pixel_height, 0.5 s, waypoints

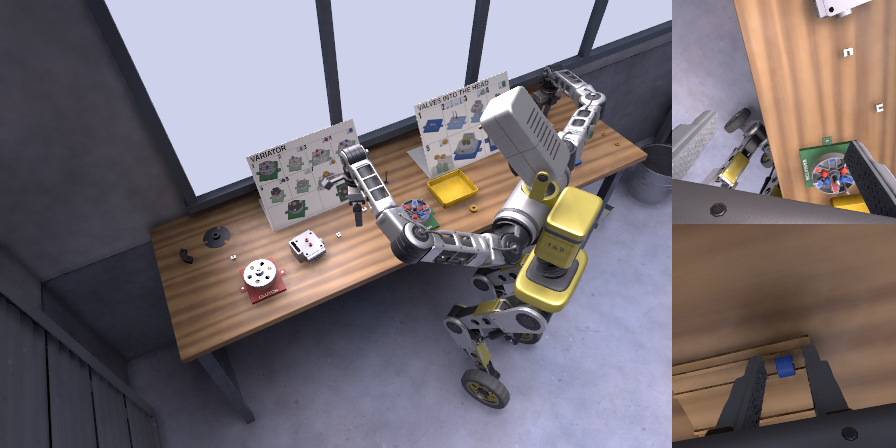R 763 1342 1657, 0 100 0, 92 0 40, 33. L -32 1085 961, 0 100 0, -1 0 100, 110. Base. Camera 1371, -7 77 64, 100 9 0

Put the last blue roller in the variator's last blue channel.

R541113032500500500467 B500500500
